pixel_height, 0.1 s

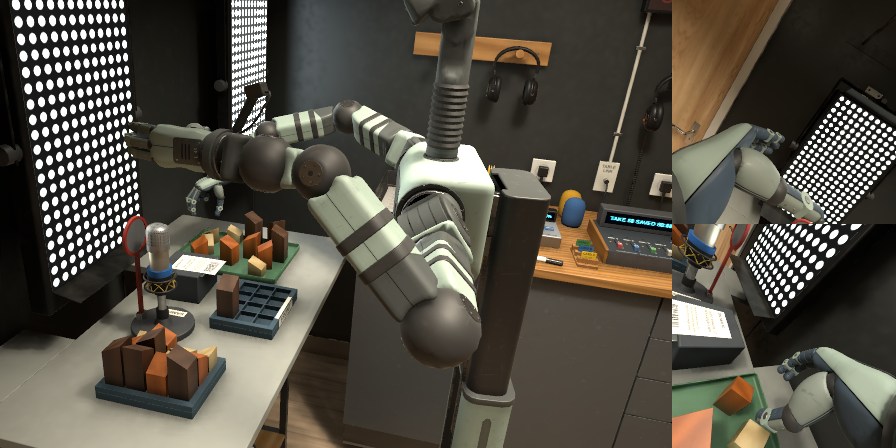R -315 565 1391, -9 98 -16, -92 -15 -37, 50, tips 12 8 104, 20 71 106, 6 70 105, -8 33 55. L -223 195 777, -36 9 93, 93 4 36, 81, tips 13 10 103, 18 -89 104, 3 -89 105, -11 -90 102. Base. Camera 710, 3 38 92, 100 -7 0

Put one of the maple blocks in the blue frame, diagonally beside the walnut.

R205215117494511485501t500500500i500500500r500500500 L169130515
